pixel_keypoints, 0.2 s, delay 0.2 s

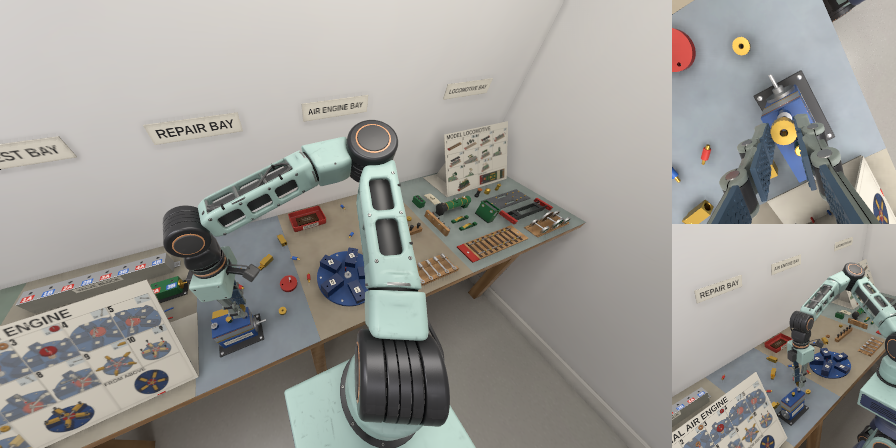R -251 210 575, 0 71 71, 17 70 -70, 22. Base. Camera 714, 0 -70 -71

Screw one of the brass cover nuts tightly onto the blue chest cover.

R387587513404613506402632516 B500500500
